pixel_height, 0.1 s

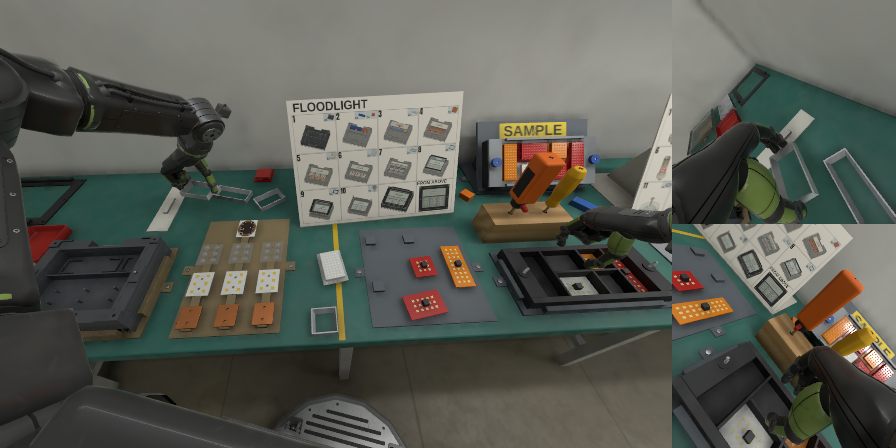R 487 426 306, 2 100 1, -39 0 92, 27, tips 15 17 124, 15 75 125, 6 44 74, -10 40 66, -22 40 59. L -360 433 518, 0 100 0, 98 0 -21, 74, tips 15 -3 124, 23 -92 126, 6 -92 125, -10 -43 56, -22 -42 51. Base. Head 12 48. Camera 507, 0 74 67, 100 0 0

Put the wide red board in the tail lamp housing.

R559254080500482501499t500500500i500500500m500500500r500500500l500500500 L197186074500500500485t499490500i499502500m500508500r500501500l501501501 B500500500
